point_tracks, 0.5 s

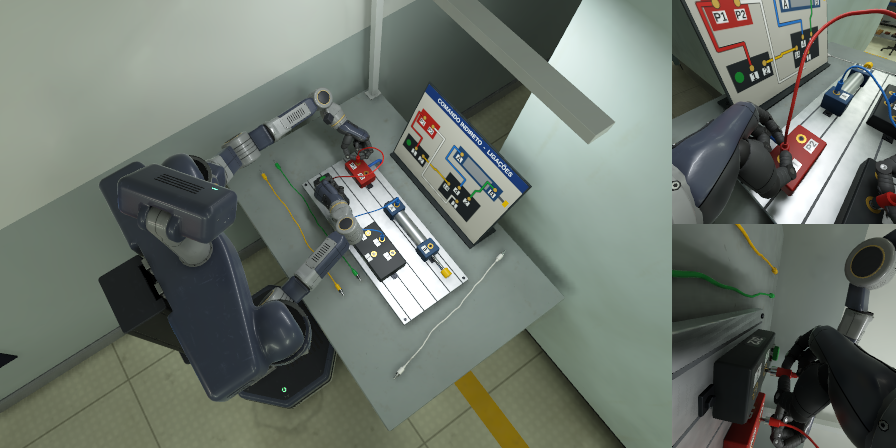R -10 -133 1473, 29 -58 77, -92 -38 6, 1, tips 15 35 106, 19 56 108, 7 45 63, -10 42 56, -22 42 51. L 75 -212 1505, 7 89 46, -100 6 4, 2, tips 18 -34 106, 18 -58 108, 7 -45 63, -10 -43 56, -22 -42 51. Base. Camera 1382, -4 -38 -92
0: (320.6, 202.1, 1.381)
1: (335.0, 183.5, 1.472)
2: (329.0, 181.1, 1.473)
3: (0.015, 0.035, 0.106)
4: (0.019, 0.056, 0.108)
5: (0.007, 0.045, 0.063)
6: (-0.010, 0.042, 0.056)
7: (-0.022, 0.042, 0.051)
10: (355.8, 124.2, 1.449)
11: (354.2, 159.9, 1.505)
12: (360.9, 159.4, 1.504)
13: (0.018, -0.034, 0.106)
14: (0.018, -0.058, 0.108)
15: (0.007, -0.045, 0.063)
16: (-0.010, -0.043, 0.056)
17: (-0.022, -0.042, 0.051)
base: (0.000, 0.000, 0.000)

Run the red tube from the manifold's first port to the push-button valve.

0: (321.1, 203.6, 1.392)
1: (335.1, 185.1, 1.483)
2: (329.5, 182.9, 1.485)
3: (0.020, 0.056, 0.093)
4: (0.024, 0.036, 0.094)
7: (-0.021, 0.041, 0.052)
10: (355.6, 126.5, 1.459)
11: (354.2, 161.8, 1.515)
12: (360.1, 161.4, 1.514)
13: (0.020, -0.055, 0.094)
14: (0.022, -0.038, 0.095)
15: (0.007, -0.044, 0.063)
